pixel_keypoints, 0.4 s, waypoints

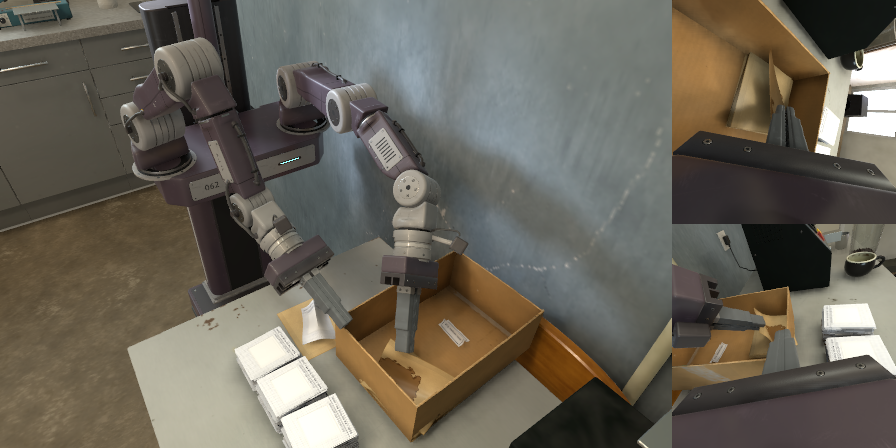R 11 159 768, 62 74 -25, -73 43 -54, 0. L 115 202 766, -10 99 -12, -64 -15 -75, 2. Camera 726, -1 -78 -63

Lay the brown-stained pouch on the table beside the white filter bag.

R462560500509636501500646501 L538486373544606380552604375
